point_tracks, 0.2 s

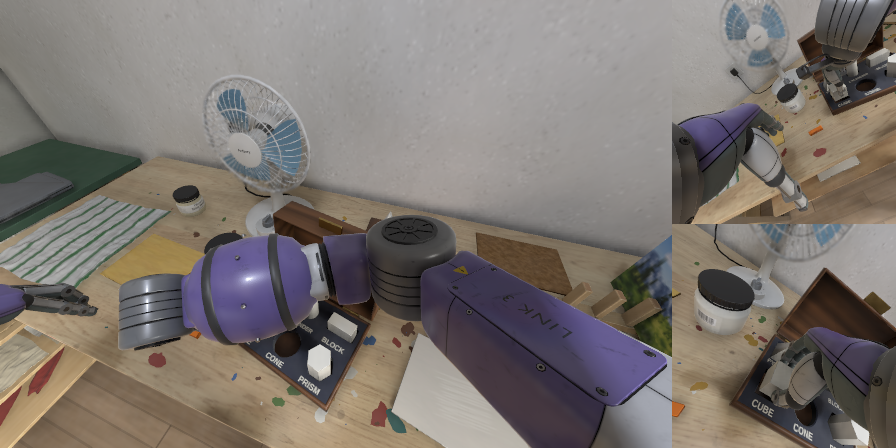R -162 172 488, 0 73 68, 50 -59 63, 35, tips 14 22 124, 23 72 125, 7 72 125, -10 43 56. L -389 164 332, 0 73 68, -29 65 -70, 96, tips 15 12 123, 21 -106 124, 4 -106 125, -13 -107 122. Base. Head 0 43. Camera 671, 0 -73 -68
0: (235.0, 275.5, 0.406)
1: (241.2, 323.8, 0.471)
2: (261.4, 300.8, 0.505)
3: (0.014, 0.022, 0.124)
4: (0.023, 0.072, 0.125)
5: (0.007, 0.072, 0.125)
6: (-0.010, 0.043, 0.056)
10: (-56.0, 299.7, 0.250)
11: (-14.9, 396.9, 0.292)
12: (84.1, 308.0, 0.373)
13: (0.015, 0.012, 0.123)
14: (0.021, -0.106, 0.124)
15: (0.004, -0.106, 0.125)
16: (-0.013, -0.107, 0.122)
base: (0.000, 0.000, 0.000)
head: (0.001, 0.752)

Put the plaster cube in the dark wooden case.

0: (236.1, 276.6, 0.408)
1: (244.9, 321.2, 0.477)
2: (259.8, 304.5, 0.503)
3: (0.015, 0.039, 0.120)
4: (0.022, 0.063, 0.123)
5: (0.006, 0.064, 0.123)
base: (0.000, 0.000, 0.001)
